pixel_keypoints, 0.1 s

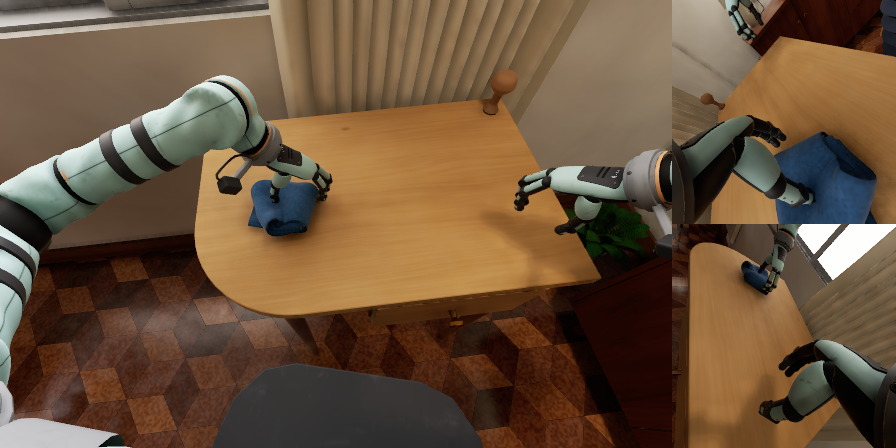R 298 -12 451, 3 50 87, -69 -62 38, 47, tips 13 10 104, 18 69 105, 4 69 105. L -65 -49 554, -9 51 86, -98 10 -17, 70, tips 13 2 104, 18 -81 105, 3 -81 105. Base. Camera 650, -3 -49 -87

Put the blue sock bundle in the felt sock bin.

R762402501t500500500i500501500m500500500 L464398533437468527489462527i500499500 B500500500
